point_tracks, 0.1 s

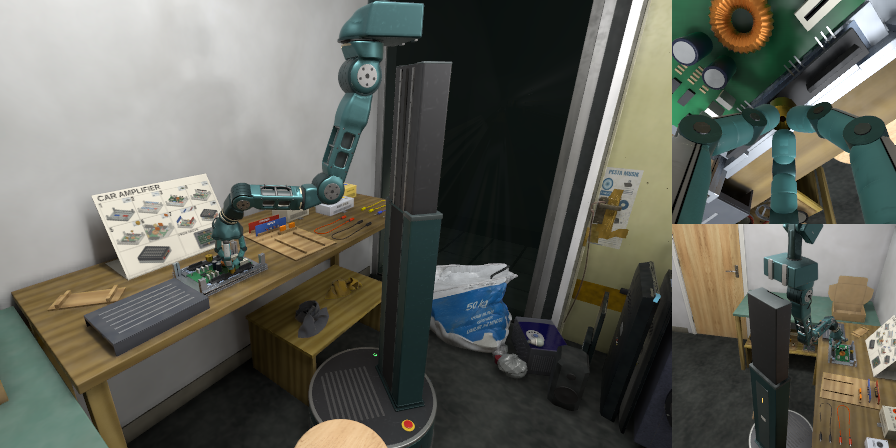R -339 127 1134, 1 94 35, 92 13 -36, 9, tips 0 -13 153, 10 6 151, -12 7 153. Base. Camera 1422, 0 -94 -35
0: (226.3, 227.7, 1.092)
1: (226.9, 261.5, 1.140)
2: (234.1, 263.0, 1.129)
3: (0.000, -0.013, 0.153)
4: (0.010, 0.006, 0.151)
5: (-0.012, 0.007, 0.153)
base: (0.000, 0.000, 0.000)

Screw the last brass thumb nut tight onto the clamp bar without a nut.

0: (225.9, 229.5, 1.094)
1: (228.7, 262.2, 1.147)
2: (232.2, 265.5, 1.125)
3: (0.000, -0.014, 0.152)
4: (0.012, 0.007, 0.152)
5: (-0.011, 0.007, 0.152)
